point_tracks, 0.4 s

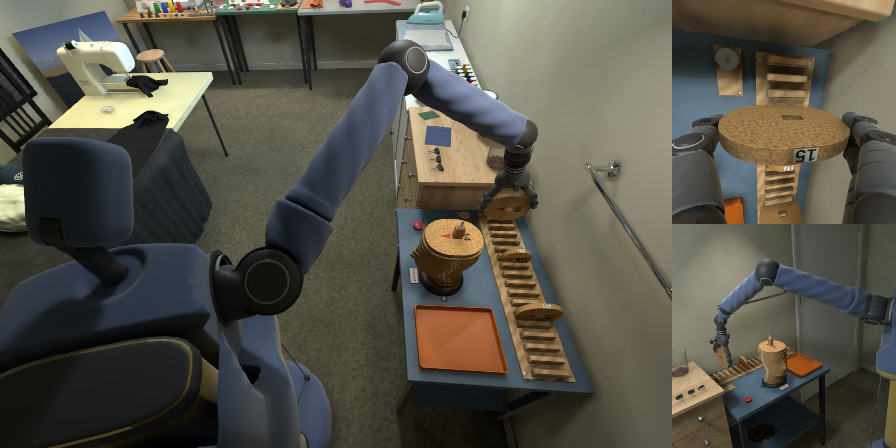R 645 -73 1170, 27 62 74, 96 -11 -25, 152, tips 0 -88 177, 15 87 178, -15 86 178. Base. Camera 1060, -5 -64 -77
0: (510.9, 180.7, 1.082)
1: (481.4, 206.5, 1.192)
2: (531.6, 200.7, 1.149)
3: (0.000, -0.088, 0.177)
4: (0.015, 0.087, 0.178)
5: (-0.015, 0.086, 0.178)
base: (0.000, 0.000, 0.000)

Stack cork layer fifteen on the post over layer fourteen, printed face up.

0: (504.6, 154.9, 1.005)
1: (479.1, 190.5, 1.093)
2: (528.6, 181.4, 1.055)
3: (0.000, -0.070, 0.182)
4: (0.015, 0.073, 0.182)
5: (-0.015, 0.073, 0.182)
